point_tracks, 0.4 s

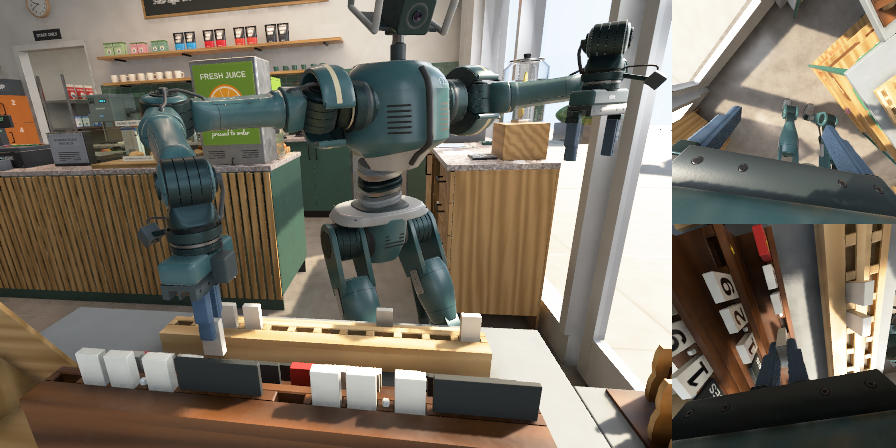R -177 147 510, 5 95 30, 16 -30 94, 11. L 522 -148 740, 5 95 30, -91 17 -39, 110. Base. Camera 414, -5 -95 -30
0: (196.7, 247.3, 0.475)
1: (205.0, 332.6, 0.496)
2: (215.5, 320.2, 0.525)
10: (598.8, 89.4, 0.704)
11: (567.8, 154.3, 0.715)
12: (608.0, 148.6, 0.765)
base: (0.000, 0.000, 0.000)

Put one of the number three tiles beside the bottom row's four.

0: (200.6, 276.3, 0.488)
1: (210.4, 355.7, 0.514)
2: (216.9, 346.9, 0.533)
10: (598.8, 89.4, 0.704)
11: (567.8, 154.3, 0.715)
12: (608.0, 148.7, 0.765)
